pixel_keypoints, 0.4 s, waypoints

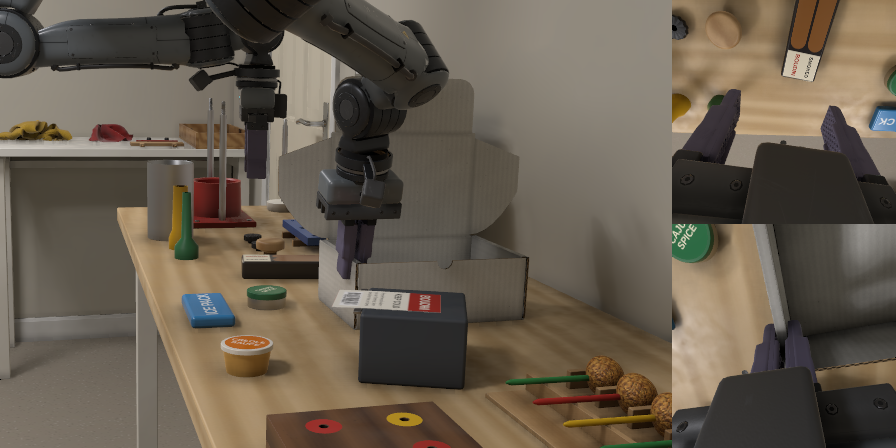R 20 53 1164, -10 92 38, 95 -2 30, 9. L -125 -87 1426, -3 99 17, 13 17 -98, 78. Base. Camera 1186, 3 -98 -17

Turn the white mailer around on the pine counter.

R494420540485548544503550534 L420298500 B500500500
